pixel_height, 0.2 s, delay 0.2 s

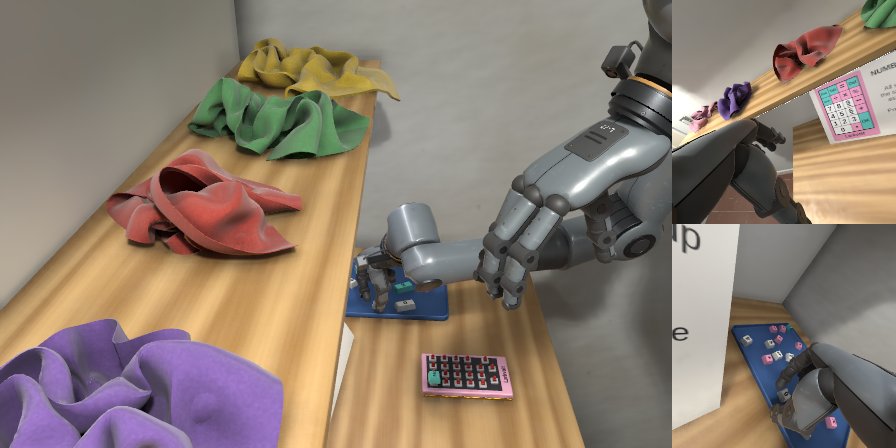R 52 670 971, 0 100 1, -38 -1 92, 10, tips 16 28 123, 25 64 125, 6 44 75, -13 40 67. L 181 299 482, 0 100 0, 95 0 32, 96, tips 17 13 122, 29 -106 123, 6 -107 125, -18 -107 121. Camera 715, -1 47 88, 100 3 0

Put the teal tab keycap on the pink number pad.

R391264067500555500501t500500500i500500500m500500500r500500499 L549261416500500500500
